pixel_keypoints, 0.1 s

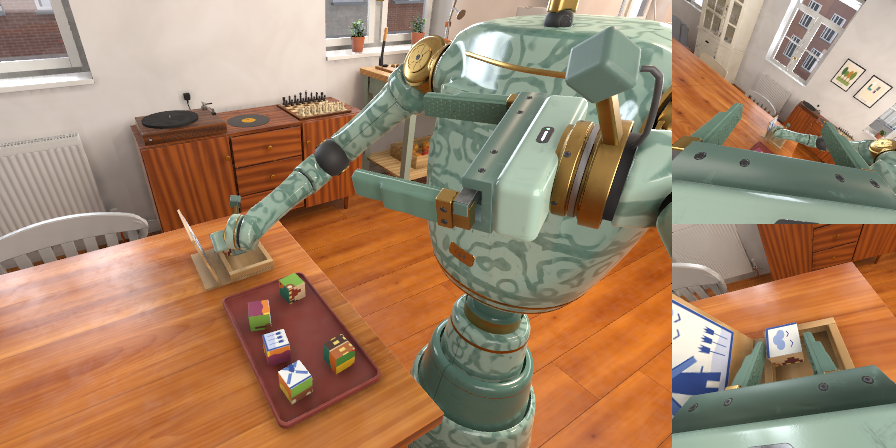R -291 44 1055, -41 12 90, 86 -27 43, 53. L 60 -71 333, -79 -27 56, 57 -66 49, 110. Base. Camera 649, 0 -85 -53

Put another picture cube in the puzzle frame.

R399507488 L724415500 B500500500
